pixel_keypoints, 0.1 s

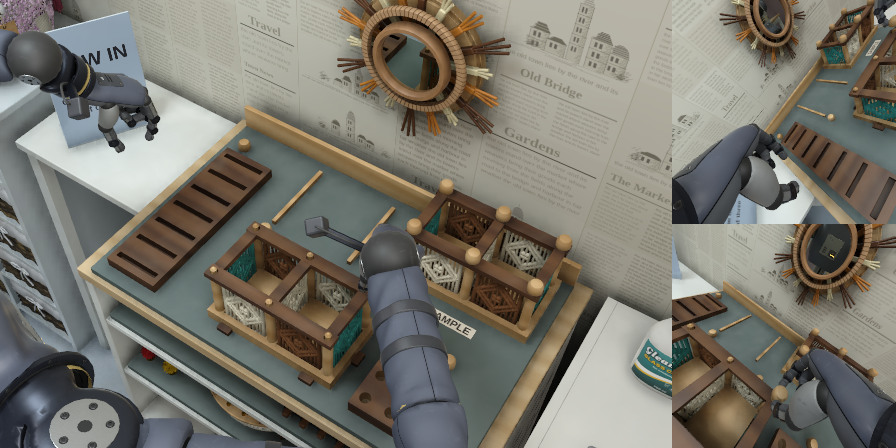R 49 76 1206, -21 57 79, 37 -70 61, 10, tips 15 29 124, 16 62 125, 7 45 62, -10 42 56, -22 41 51. L -323 -136 1312, -1 65 76, -85 40 -35, 21, tips 15 -22 125, 15 -72 126, 6 -43 74, -10 -40 66, -21 -39 60. Base. Camera 1931, 1 -65 -76

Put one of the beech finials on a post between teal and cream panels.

R552507504528585505533571501t501510498i501491497m500500500r499500501l500500500 L285285500289378501310366499t500500500i500500500m500500500r500500500l500500500 B500500500
